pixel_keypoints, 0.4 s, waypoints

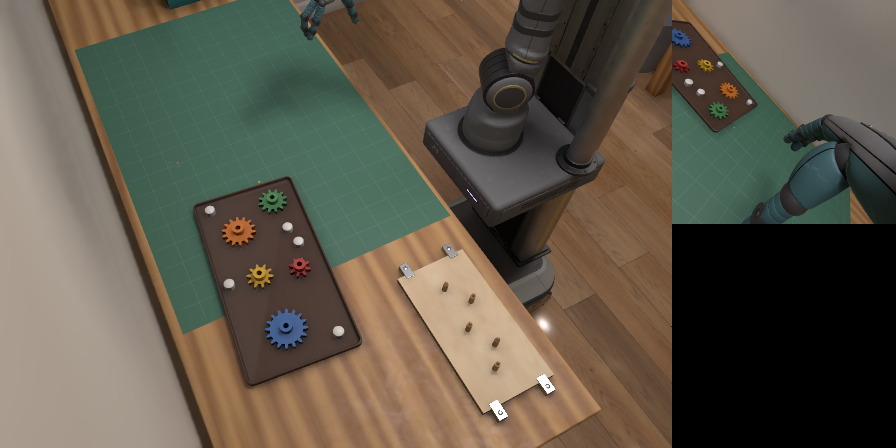R -7 -384 1126, 1 56 83, -89 38 -24, 81, tips 13 -10 103, 18 89 104, 3 90 105. Base. Camera 1010, -1 -56 -83

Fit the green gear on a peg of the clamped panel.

R494130500514195498476214502i495500500m502450469 B500500500
